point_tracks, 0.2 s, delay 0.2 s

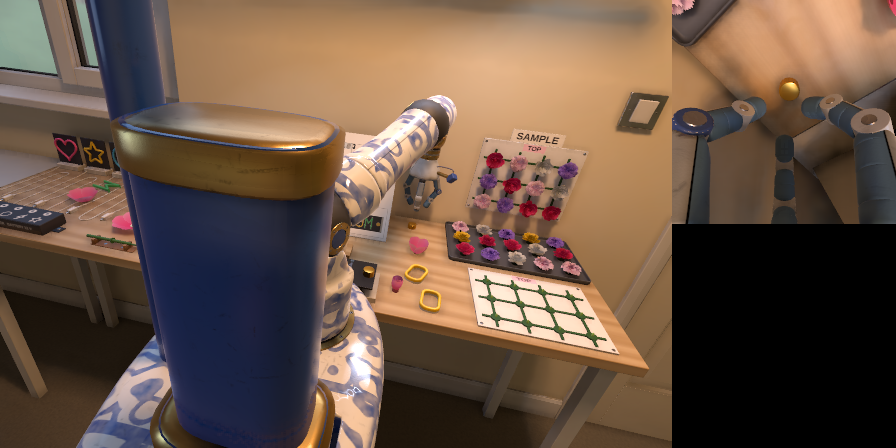R 252 -62 1126, -9 87 48, -98 2 -21, 36, tips 0 -26 146, 22 13 146, -22 13 146. Base. Camera 550, 8 -87 -48
0: (425.2, 165.5, 1.069)
1: (425.6, 202.6, 1.132)
2: (408.7, 202.8, 1.120)
3: (0.000, -0.026, 0.146)
4: (0.022, 0.013, 0.146)
5: (-0.022, 0.013, 0.146)
base: (0.000, 0.000, 0.000)

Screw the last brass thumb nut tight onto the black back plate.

0: (421.5, 178.8, 1.086)
1: (422.2, 214.6, 1.149)
2: (405.5, 214.9, 1.137)
3: (0.000, -0.025, 0.146)
